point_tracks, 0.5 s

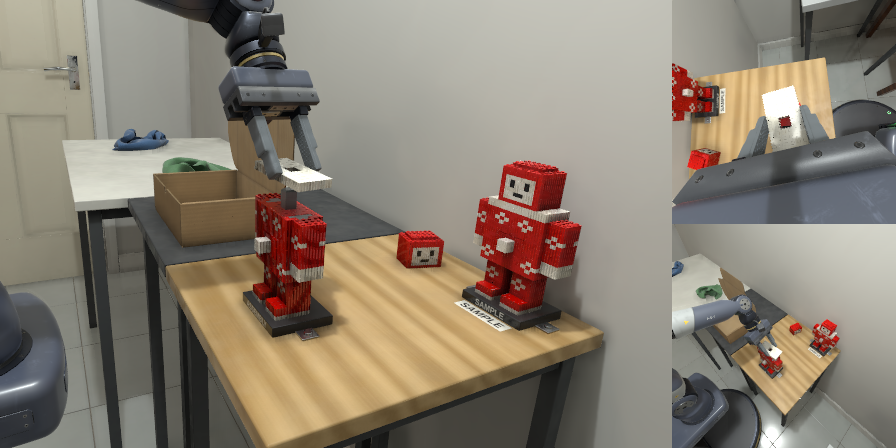R -52 -71 595, 32 93 -16, -77 15 -62, 47. Base. Camera 321, 6 -95 -30
0: (262.9, 76.8, 0.614)
1: (314.1, 162.5, 0.616)
2: (268.6, 166.9, 0.574)
base: (0.000, 0.000, 0.000)

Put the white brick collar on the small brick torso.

0: (265.0, 84.2, 0.643)
1: (308.1, 164.5, 0.623)
2: (266.1, 167.0, 0.596)
